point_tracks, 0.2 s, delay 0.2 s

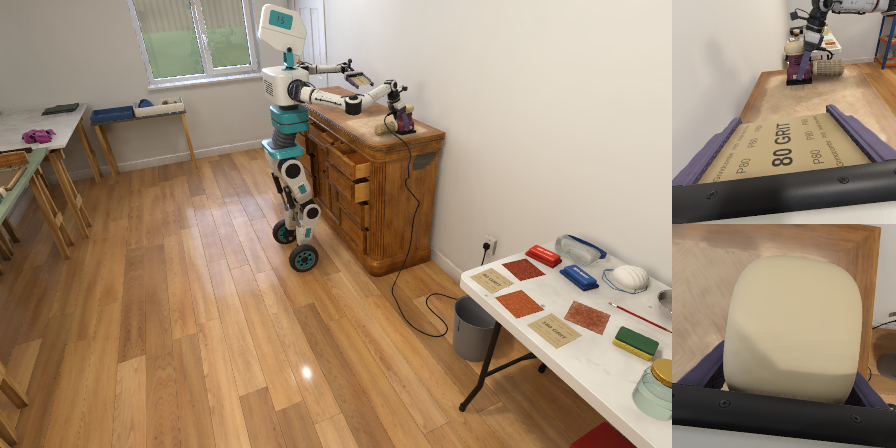R 396 -579 2269, 38 70 60, 39 47 -79, 98. L 194 -935 2591, 51 67 -54, -85 30 -43, 111. Base. Camera 1669, -4 -86 -52
0: (396.4, 107.0, 2.196)
1: (397.0, 122.3, 2.315)
2: (407.5, 127.7, 2.222)
10: (354.2, 76.2, 2.656)
11: (355.7, 85.8, 2.563)
12: (371.7, 83.0, 2.619)
base: (0.000, 0.000, 0.000)

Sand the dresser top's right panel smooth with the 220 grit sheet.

0: (390.2, 112.2, 2.190)
1: (391.1, 128.0, 2.305)
2: (400.4, 133.1, 2.219)
10: (354.7, 76.4, 2.655)
11: (356.8, 85.9, 2.564)
12: (371.4, 83.3, 2.616)
